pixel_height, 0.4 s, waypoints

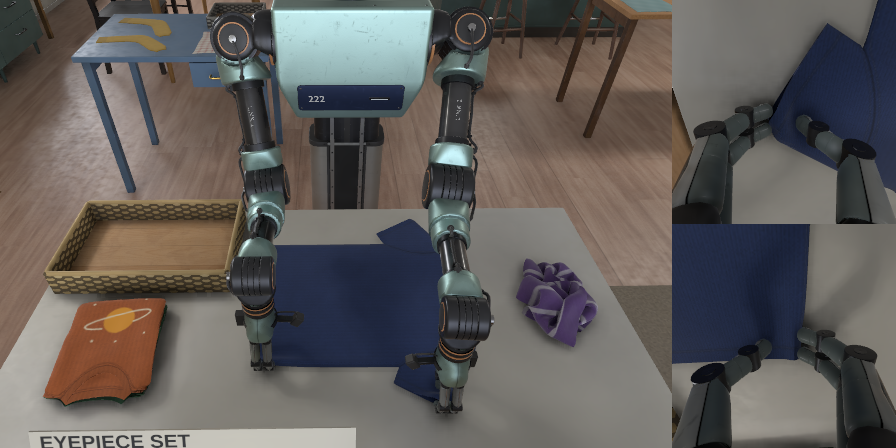R -143 855 571, 0 100 0, 1 0 -100, 27, tips 0 -22 145, 12 22 146, -12 22 146. L 206 855 481, 0 100 0, -1 0 100, 24, tips 0 21 145, 12 -20 146, -12 -21 146. Base. Camera 872, 0 66 75, 100 0 0

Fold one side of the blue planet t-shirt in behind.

R265352014500500500473t500519494i500484496m500484496 L441393014500500500476t500486496i500512498m500512498 B500500500
